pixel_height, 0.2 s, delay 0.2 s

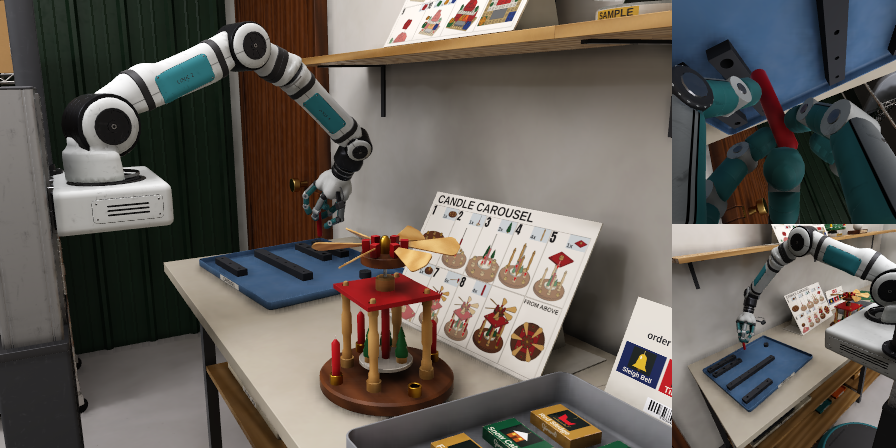R -56 355 1706, -43 82 39, -60 -58 55, 43, tips 0 -39 147, 13 -4 146, 17 23 147, 13 -17 93, -13 -3 146. Base. Camera 506, -1 22 98, 100 2 0

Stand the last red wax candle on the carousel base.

R318214152500500500501t500500500i495501498m500500500r499500500l505501498 B496459500
